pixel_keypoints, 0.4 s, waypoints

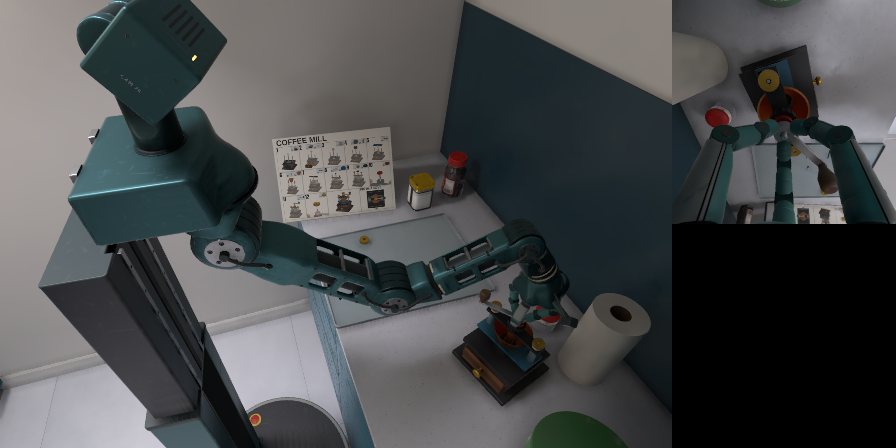R 416 205 897, 1 70 72, -97 -18 19, 18, tips 0 -17 151, 15 9 151, -15 9 151. Base. Camera 991, -4 -73 -68

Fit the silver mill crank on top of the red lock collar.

R701590506687638507676636504t500522487i471485480m529484479 B500500500
